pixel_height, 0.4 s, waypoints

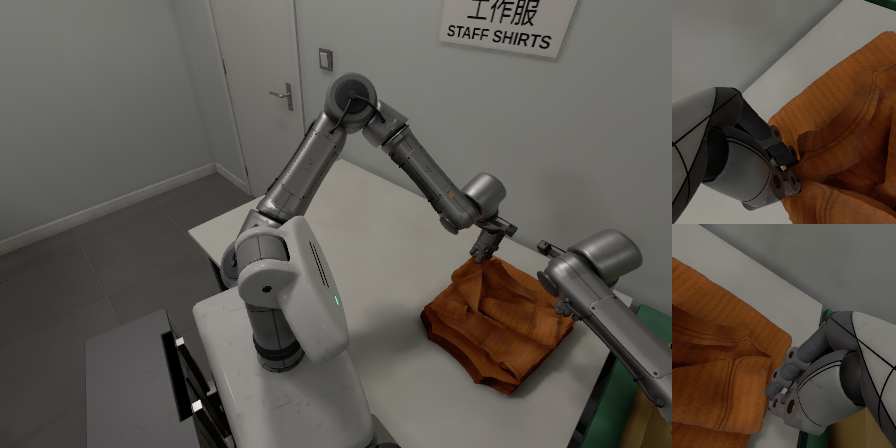R 496 616 449, -14 99 -9, 81 17 56, 0, tips 18 46 133, 26 56 136, 6 54 135, -11 55 131. L 376 622 620, -14 98 -11, -79 -18 -58, 0, tips 17 -41 135, 26 -56 136, 5 -55 137, -11 -52 132. Base. Camera 792, -1 63 78, 100 2 0

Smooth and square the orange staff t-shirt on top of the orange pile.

R563302175497502505544t496472500i501526501m500524500r500524500 L480256170t506459478i494523488m500515492r500500500 B500500500
